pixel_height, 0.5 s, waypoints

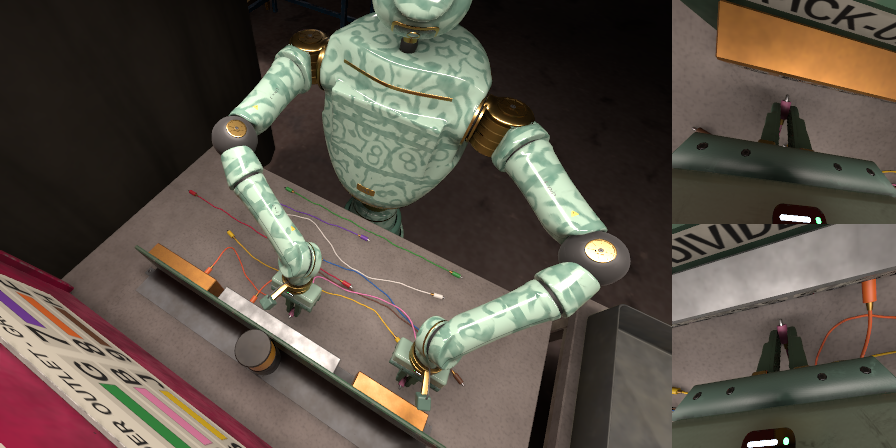R -79 784 219, -12 97 -23, -86 1 50, 12. L 188 783 62, -13 97 -21, -86 0 51, 11. Base. Camera 842, 3 85 52, 100 -4 0

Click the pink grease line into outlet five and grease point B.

R290312058501500500488 L402382059501500499489 B500500500
